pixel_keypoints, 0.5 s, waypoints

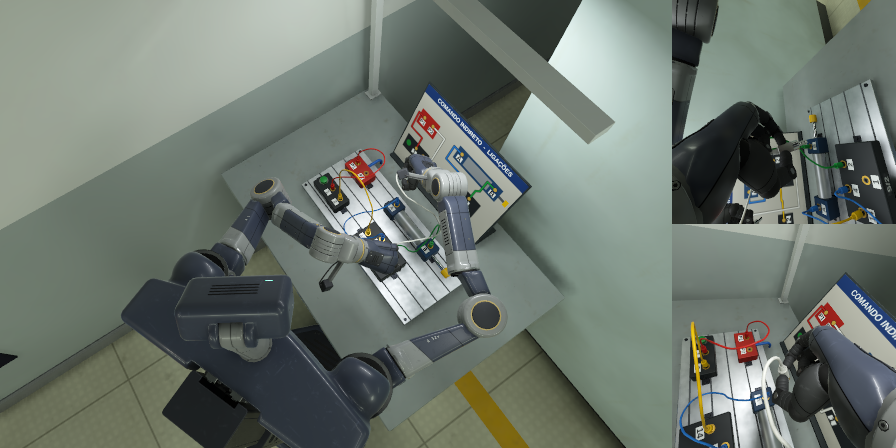R 190 -125 1270, -33 34 88, 7 -92 38, 2, tips 18 34 107, 18 58 108, 6 45 63, -10 43 56, -22 42 51. L 132 87 1183, 28 -10 95, -88 -42 22, 2, tips 18 -34 106, 19 -56 108, 7 -45 63, -10 -43 56, -22 -42 51. Base. Camera 1382, -4 -38 -92

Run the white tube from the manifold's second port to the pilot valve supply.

R575393564548415556549409553t500508496i502491495m500500500r500500500l501499500 L532550553541523541546526543t501495498i501505497m500500500r500500500l500500500 B500500500
